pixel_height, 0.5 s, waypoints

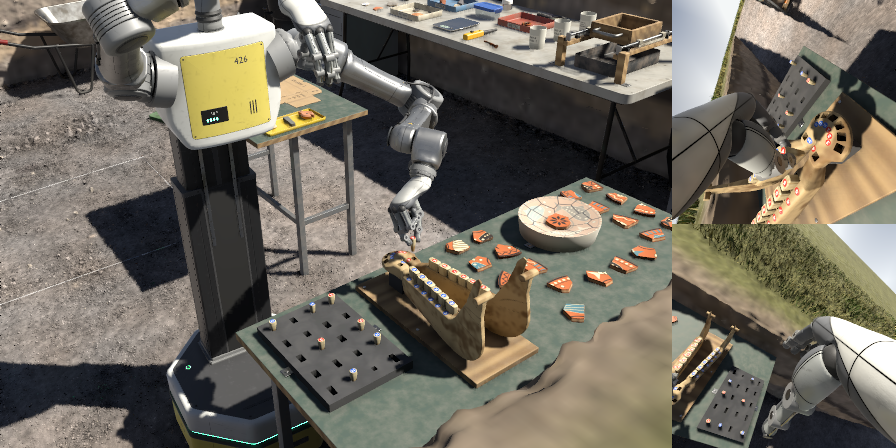R -57 451 1337, 0 100 0, 48 0 -88, 104, tips 9 -10 133, 25 112 135, 7 113 135, -11 113 131. L 144 919 1433, 22 90 -37, 83 2 56, 0, tips 17 -39 133, 18 -62 135, 7 -48 68, -11 -47 60. Base. Camera 1055, -2 52 85, 100 5 0

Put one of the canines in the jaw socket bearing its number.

R317068604 L412242120501500500500t502485495i502514495m500500500r500500500 B500500500
